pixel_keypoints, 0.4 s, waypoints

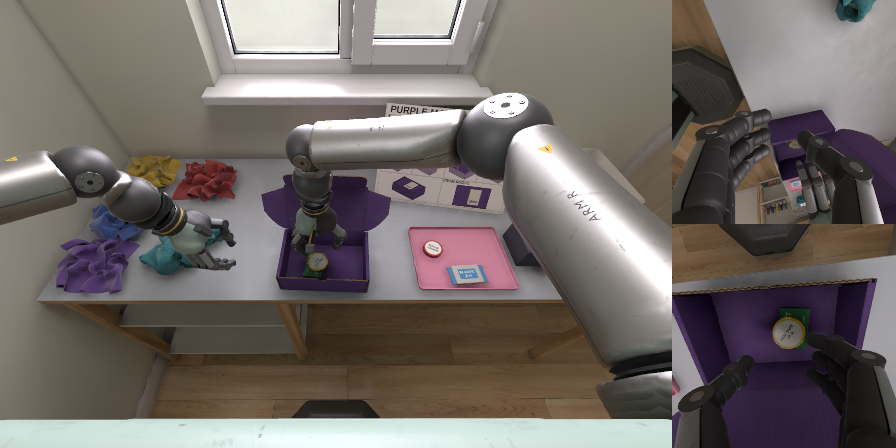R -43 53 731, 1 60 80, -100 -2 2, 65, tips 0 -43 145, 23 33 146, 0 39 147, -23 33 146. L -259 64 671, 35 45 82, 20 -89 40, 29, tips 0 24 145, 23 -23 147, 0 -23 147, -23 -23 147. Base. Head 0 52. Camera 1479, 0 -61 -79

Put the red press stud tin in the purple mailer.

R521483467539526476495524475t500486500i500519501m500513500r500519501 L351506500395523502386556498t500500500i500500500m500500500r500500500 B500500500 E499499
